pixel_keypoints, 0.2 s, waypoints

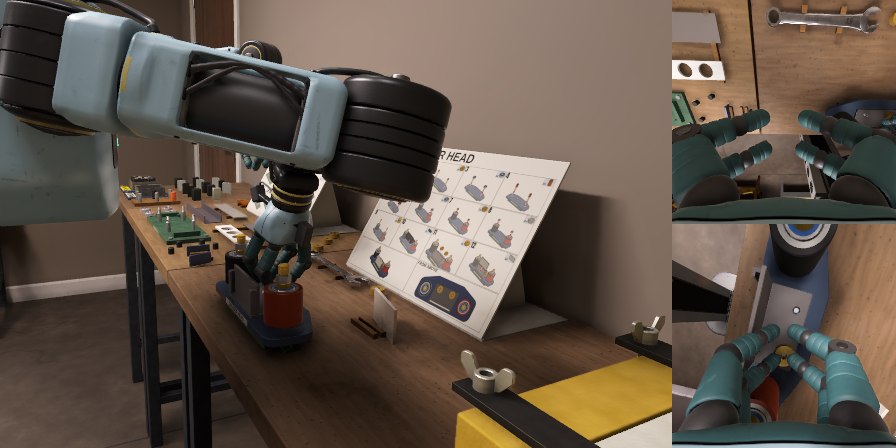R -99 87 815, -25 87 43, 73 -13 67, 7, tips 19 -11 131, 19 11 131, -19 11 131, -19 -12 131. L -152 -104 1061, -2 98 21, 48 19 -86, 24, tips 19 20 109, 19 -20 109, -19 -19 109, -19 20 109. Base. Camera 334, 3 -98 -21

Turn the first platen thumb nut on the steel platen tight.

R445486501432587513446586499t500500500i500500500m500501500r500500500 L424332500429424498420421502t500500500i500500500m500500500r500500500
